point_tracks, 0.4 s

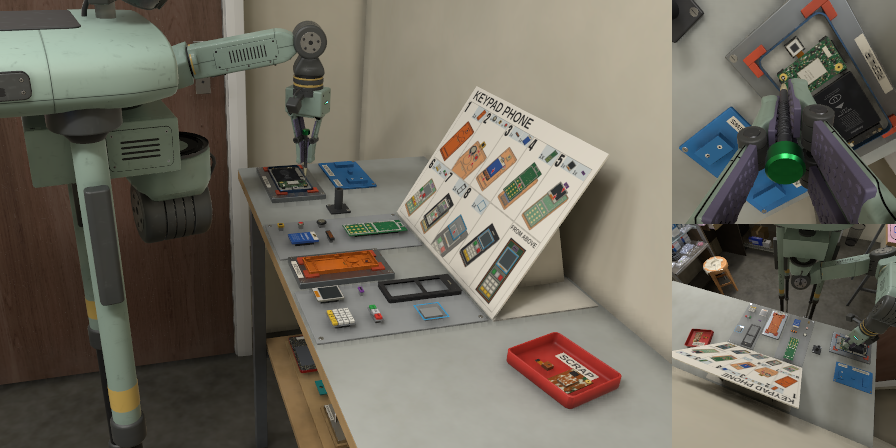R -64 -153 1472, -4 91 42, -93 -19 33, 6. Base. Camera 1420, 3 -91 -42
0: (307.0, 99.2, 1.422)
1: (311.3, 154.0, 1.468)
2: (300.6, 152.2, 1.477)
base: (0.000, 0.000, 0.000)

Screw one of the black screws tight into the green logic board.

0: (303.9, 98.9, 1.421)
1: (307.2, 152.1, 1.477)
2: (299.2, 153.6, 1.466)
